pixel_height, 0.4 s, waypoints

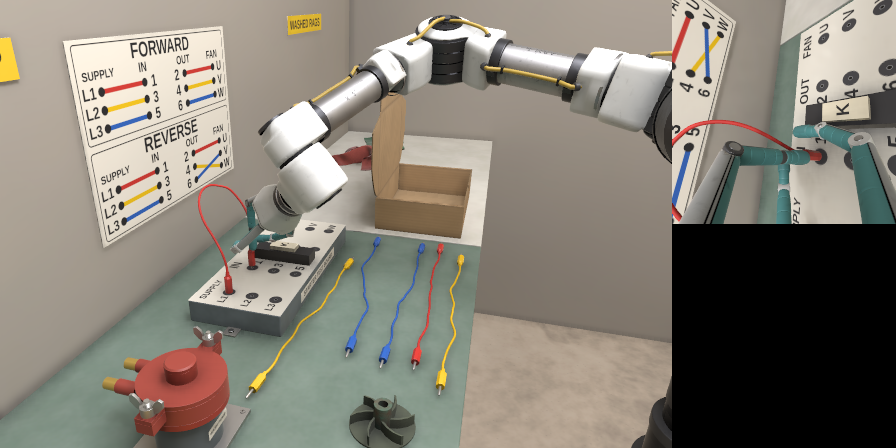R -172 413 901, -48 60 64, 37 80 -48, 33, tips 0 28 181, 18 10 199, -18 10 199. Base. Camera 514, 0 40 92, 100 0 0

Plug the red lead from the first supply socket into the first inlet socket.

R246243085500500500501t500501501i500499500m500500500 B500500500
